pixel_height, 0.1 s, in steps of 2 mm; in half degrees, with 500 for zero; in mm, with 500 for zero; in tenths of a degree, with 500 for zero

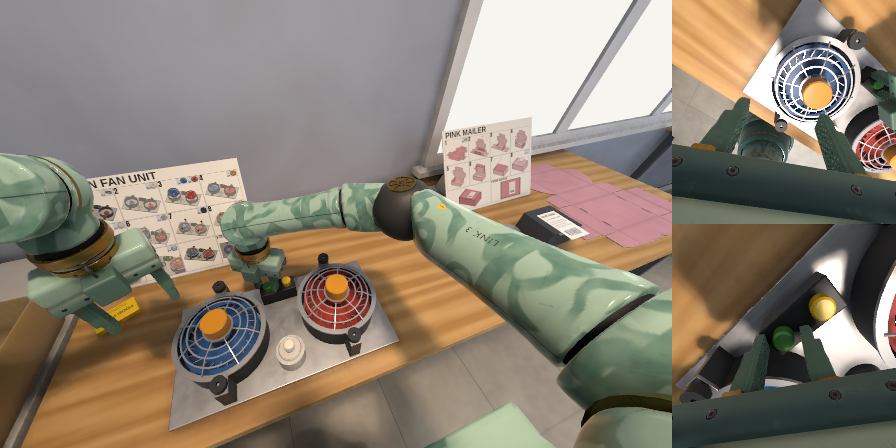R -171 510 336, 0 100 1, 98 0 -18, 34. L -295 342 185, 0 100 0, 73 0 69, 70. Base. Camera 1383, 0 67 74, 100 0 0

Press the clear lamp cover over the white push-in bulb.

R264279445500500500500 L143306520 B500500500
